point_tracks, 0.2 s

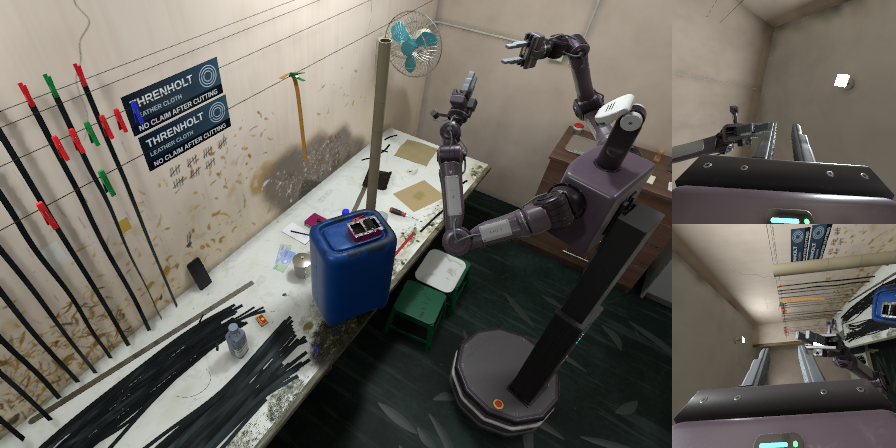R 591 -585 1485, -93 23 -27, -2 73 68, 40. L 462 -495 1463, 37 -93 6, -50 -25 -83, 22. Base. Camera 1706, 1 -72 -69
0: (535.0, 48.7, 1.517)
1: (509.4, 44.2, 1.464)
2: (504.3, 61.7, 1.505)
10: (458.8, 109.2, 1.456)
11: (469.7, 73.6, 1.446)
12: (472.7, 80.1, 1.480)
base: (0.000, 0.000, 0.000)

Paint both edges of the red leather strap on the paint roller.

0: (534.7, 48.9, 1.516)
1: (509.0, 44.3, 1.463)
2: (503.9, 61.8, 1.504)
10: (458.4, 109.5, 1.455)
11: (469.3, 73.9, 1.445)
12: (472.3, 80.4, 1.479)
base: (0.000, -0.005, -0.001)
